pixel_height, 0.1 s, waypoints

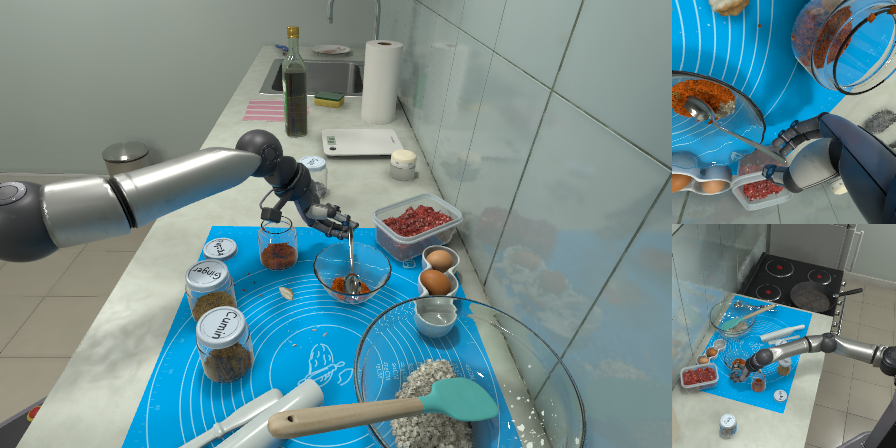R 34 400 545, 93 33 -16, -20 82 54, 21, tips 12 23 104, 21 57 105, 5 56 105, -8 35 52. Camera 472, 2 59 81, 100 -3 0

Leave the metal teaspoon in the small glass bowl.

R348226073500500500502t500497500i499503500m500503500r500499502
